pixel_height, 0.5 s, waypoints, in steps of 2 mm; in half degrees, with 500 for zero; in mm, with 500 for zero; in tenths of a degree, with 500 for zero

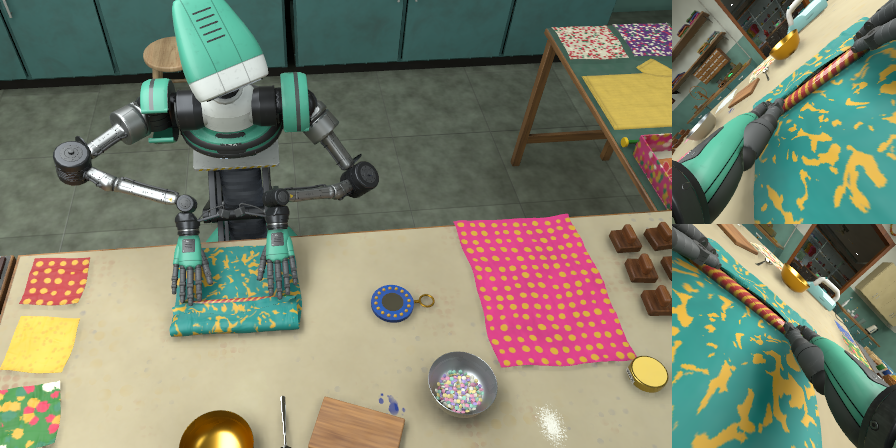R -365 1419 1034, 2 97 -22, 10 -22 -97, 30, tips 55 104 74, 27 143 97, 4 154 101, -17 145 98, -40 122 85. L -151 1414 1053, 2 97 -22, -10 22 97, 28, tips 55 -104 74, 27 -144 97, 4 -151 105, -18 -145 98, -40 -123 85. Base. Camera 2270, 1 75 66, 100 -1 0

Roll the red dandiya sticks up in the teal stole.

R197281428497500499499t500500500i500500500m501498502r500500500l500500500 L274275430498500499501i500500500m500496493r500500500l500500500 B500500500
